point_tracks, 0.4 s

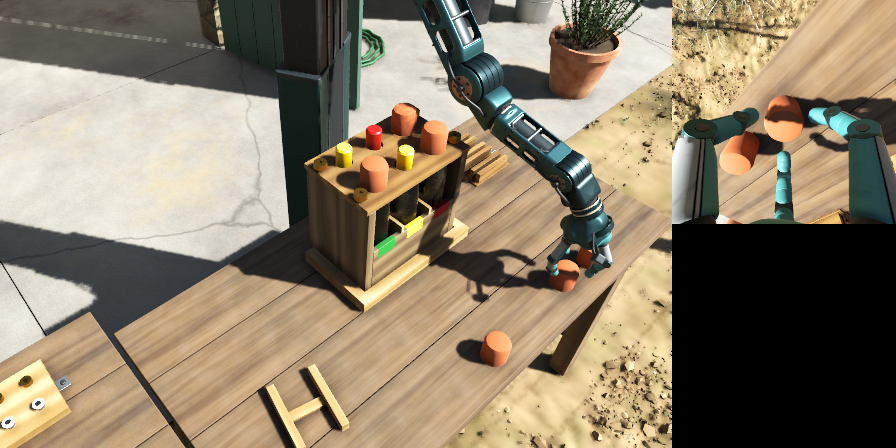R 515 86 1265, 0 69 72, -83 -40 39, 68, tips 0 -42 153, 36 21 153, -37 21 153. Base. Camera 1037, 0 -70 -72
0: (586.2, 224.5, 1.178)
1: (589.1, 270.9, 1.248)
2: (549.7, 253.9, 1.282)
3: (0.000, -0.042, 0.153)
4: (0.036, 0.021, 0.153)
5: (-0.037, 0.021, 0.153)
base: (0.000, 0.000, 0.000)

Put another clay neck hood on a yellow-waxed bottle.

0: (582.1, 233.2, 1.198)
1: (582.9, 277.5, 1.269)
2: (549.0, 262.8, 1.298)
3: (0.000, -0.036, 0.152)
4: (0.030, 0.017, 0.151)
5: (-0.030, 0.018, 0.151)
